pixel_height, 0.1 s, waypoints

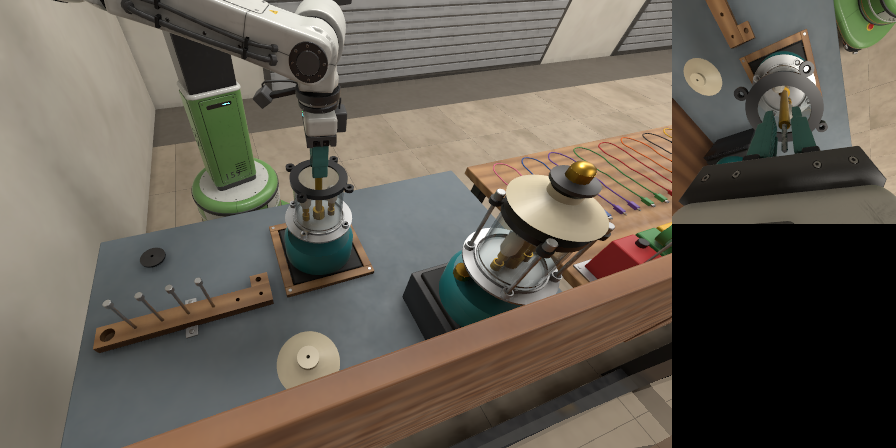R -19 368 476, 0 100 0, -15 0 99, 24. Base. Camera 637, 3 75 67, 100 -4 0

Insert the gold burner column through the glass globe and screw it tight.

R318165269500444500500 B500500500
